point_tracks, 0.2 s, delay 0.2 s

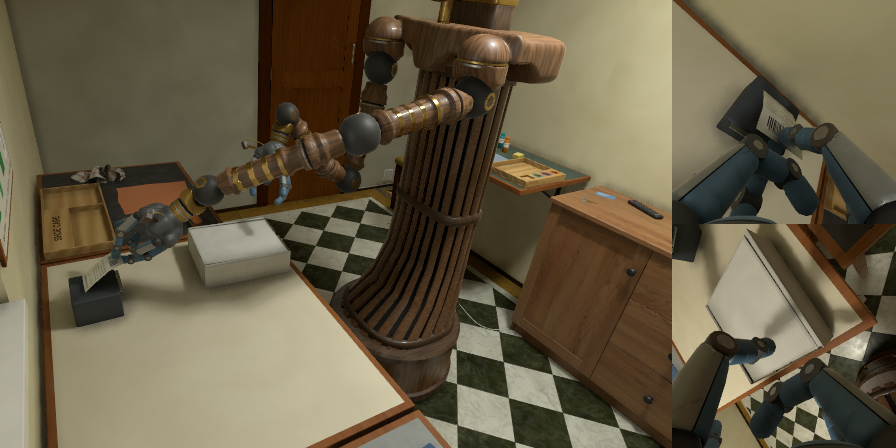R -251 -101 1502, -30 95 -5, 75 27 60, 75, tips 0 -28 179, -26 0 114, 0 67 179, -140 0 161. L -556 80 1148, -80 59 -5, -42 -62 -66, 0, tips 0 5 175, -26 0 113, 0 -10 179, -139 0 161. Base. Camera 1568, 9 -88 -47
0: (271.3, 159.1, 1.509)
1: (247.8, 188.4, 1.474)
2: (272.1, 197.3, 1.531)
3: (0.000, -0.028, 0.179)
4: (-0.026, 0.000, 0.114)
5: (0.000, 0.067, 0.179)
6: (-0.140, 0.000, 0.161)
10: (156.3, 226.5, 1.154)
11: (114.7, 252.1, 1.141)
12: (120.4, 256.6, 1.154)
13: (0.000, 0.005, 0.175)
14: (-0.026, 0.000, 0.113)
15: (0.000, -0.010, 0.179)
16: (-0.139, 0.000, 0.161)
base: (0.000, 0.000, 0.000)

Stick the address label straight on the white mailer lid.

0: (271.3, 159.1, 1.509)
1: (247.7, 188.4, 1.474)
2: (272.2, 197.3, 1.531)
3: (0.000, -0.028, 0.178)
4: (-0.025, 0.000, 0.114)
5: (0.000, 0.068, 0.179)
6: (-0.139, 0.000, 0.161)
10: (157.3, 222.5, 1.152)
11: (115.9, 248.2, 1.140)
12: (121.9, 252.9, 1.153)
13: (0.000, -0.001, 0.172)
15: (0.000, 0.001, 0.172)
16: (-0.140, 0.000, 0.160)
